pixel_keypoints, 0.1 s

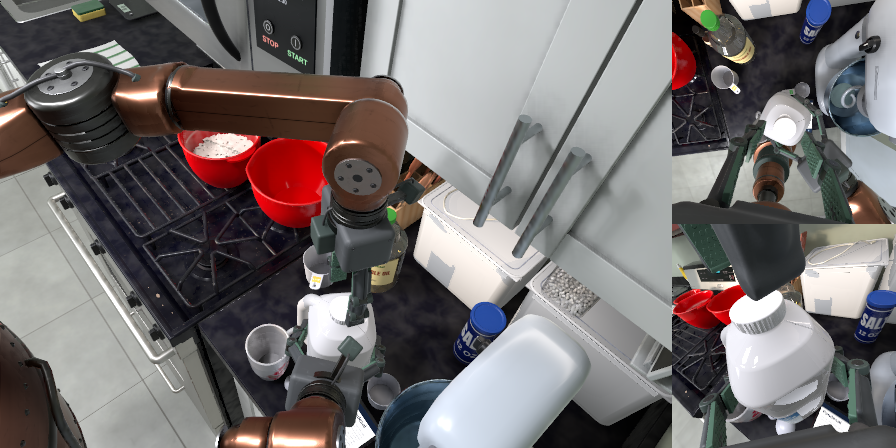R 7 186 807, 14 -25 96, 97 21 -9, 107. L 15 96 692, -5 63 77, 31 75 -59, 64. Camera 930, 6 -63 -77

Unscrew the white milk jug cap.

R491726497467654497539679497 L515542528
